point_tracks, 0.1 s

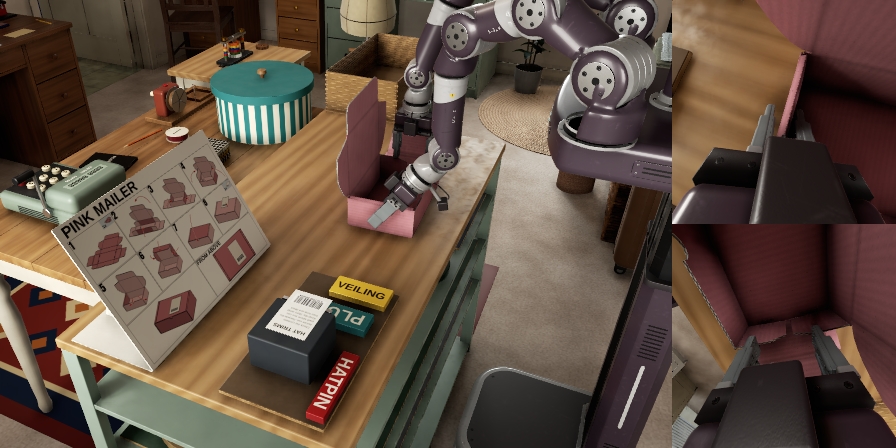R 199 -177 1598, 0 83 56, -91 -23 33, 75. L 95 -14 1438, -63 63 45, 24 -39 89, 27. Base. Camera 1689, 0 -83 -56
0: (415.0, 112.2, 1.531)
1: (429.2, 158.6, 1.582)
2: (394.2, 151.6, 1.614)
10: (410.6, 183.3, 1.385)
11: (377.1, 213.3, 1.459)
12: (373.5, 220.9, 1.418)
base: (0.000, 0.000, 0.000)

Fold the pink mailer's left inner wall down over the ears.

0: (415.7, 113.9, 1.533)
1: (429.9, 160.2, 1.584)
2: (394.7, 153.0, 1.616)
10: (410.6, 187.9, 1.394)
11: (376.6, 217.8, 1.466)
12: (373.5, 225.0, 1.426)
